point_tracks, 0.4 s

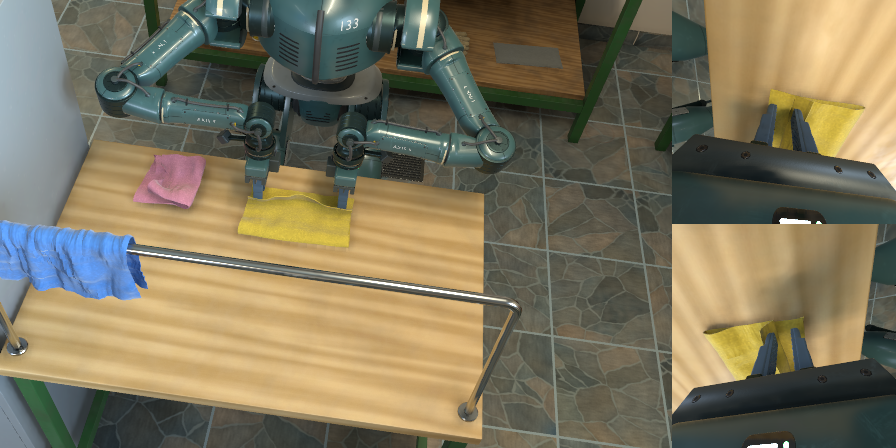R -177 -77 1800, -8 68 73, 10 -73 68, 20. L 16 -58 1801, -8 67 74, -11 73 -67, 22. Base. Camera 2210, 7 -61 -79
0: (258.7, 150.5, 1.712)
1: (256.6, 195.5, 1.786)
2: (259.6, 183.3, 1.814)
10: (347.0, 159.8, 1.712)
11: (341.1, 204.2, 1.787)
12: (342.9, 191.3, 1.815)
base: (0.000, 0.000, 0.000)

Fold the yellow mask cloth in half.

0: (260.5, 142.8, 1.727)
1: (258.4, 187.3, 1.803)
2: (261.4, 175.2, 1.830)
10: (348.2, 151.9, 1.727)
11: (342.5, 195.7, 1.804)
12: (344.4, 182.8, 1.831)
